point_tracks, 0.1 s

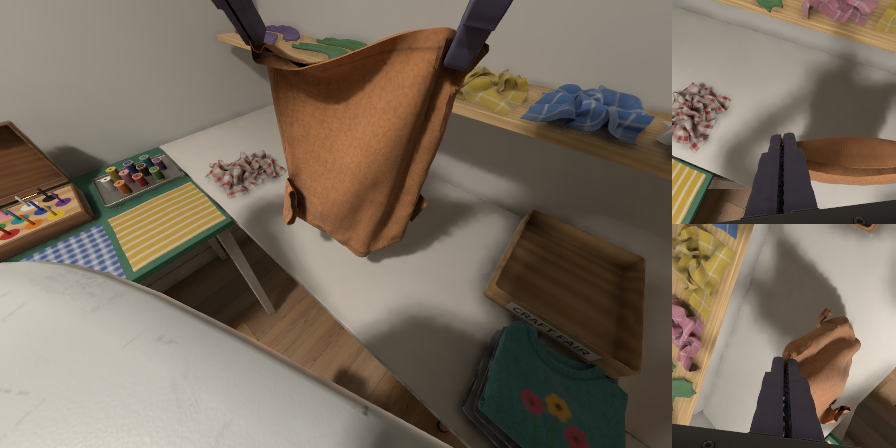R 120 -165 210, 8 15 99, -34 94 -11, 3. L -103 -238 273, 22 15 96, 96 14 -24, 2. Base. Head 24 49. Camera 1281, 0 -65 -76
0: (604.0, -223.7, 0.092)
1: (466.4, 36.5, 0.211)
2: (459.8, 57.0, 0.209)
10: (150.4, -142.1, 0.157)
11: (258.2, 26.7, 0.270)
12: (242.5, 28.0, 0.276)
base: (0.000, 0.000, 0.000)
head: (0.418, 0.860)

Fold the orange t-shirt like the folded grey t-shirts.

0: (620.8, -256.3, 0.083)
1: (470.8, 43.1, 0.202)
2: (464.3, 61.2, 0.198)
10: (150.8, -148.6, 0.155)
11: (258.2, 29.0, 0.267)
12: (244.0, 29.5, 0.272)
